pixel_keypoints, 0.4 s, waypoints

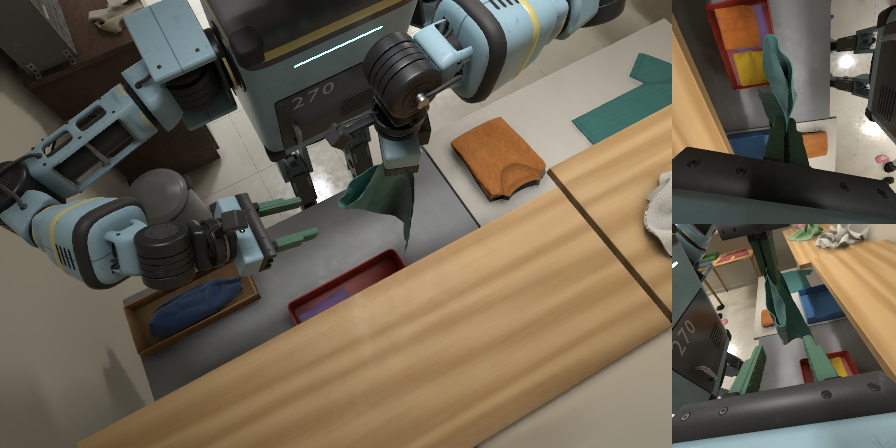R -55 -8 658, 82 -24 52, 46 81 -36, 50. L 91 -93 665, 8 37 93, -10 -92 37, 3. Base. Camera 1045, -6 -37 -93

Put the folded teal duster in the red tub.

R450491577503444567521489572 L560346500554402501556424499 B500500500
